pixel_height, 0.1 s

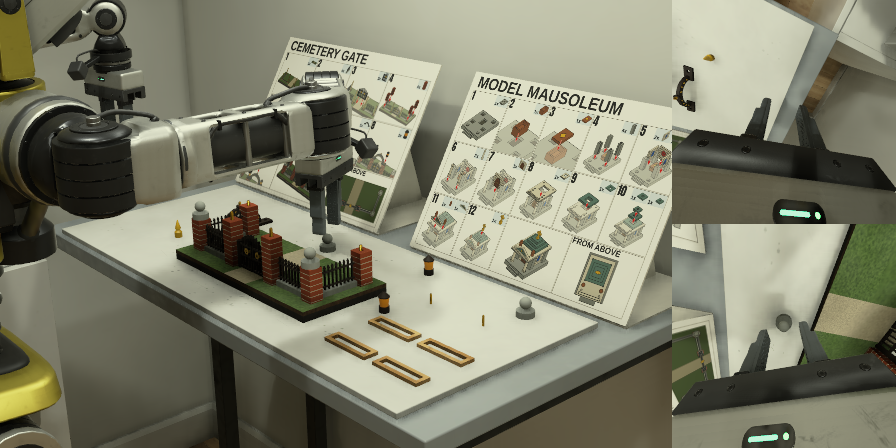R -33 561 1601, 0 100 0, -44 -1 -90, 42. L -390 466 1804, 0 100 0, -73 0 68, 36. Base. Camera 618, -1 33 94, 100 3 0

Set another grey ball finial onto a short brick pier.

R326223053500482500500 B500500500
